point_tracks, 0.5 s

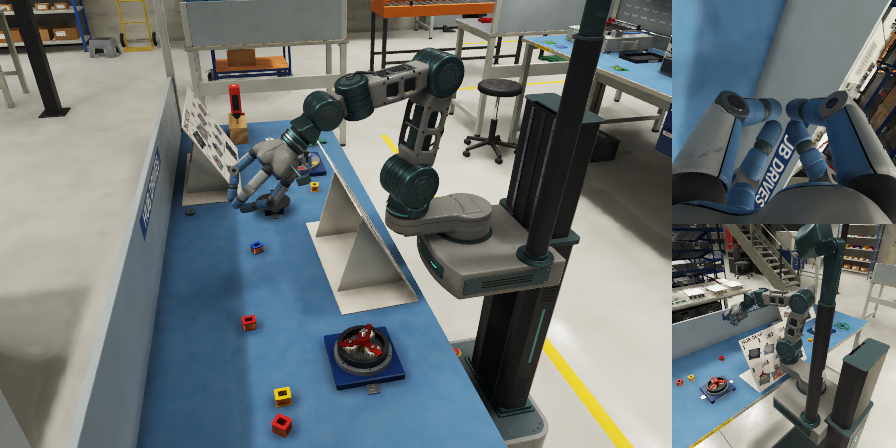R -207 -51 1083, -69 71 13, -72 -67 -14, 14, tips 0 -17 158, 16 0 157, 0 16 158, -16 0 158. Base. Camera 1656, 0 -85 -53
0: (276.7, 159.0, 1.068)
1: (245.2, 204.8, 1.085)
2: (233.4, 194.1, 1.080)
3: (0.000, -0.017, 0.158)
4: (0.016, 0.000, 0.157)
5: (0.000, 0.016, 0.158)
6: (-0.016, 0.000, 0.158)
base: (0.000, 0.000, 0.000)

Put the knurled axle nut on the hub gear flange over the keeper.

0: (246.0, 146.0, 1.141)
1: (214.5, 185.0, 1.171)
2: (204.3, 174.1, 1.166)
4: (0.016, 0.000, 0.158)
6: (-0.017, 0.000, 0.158)
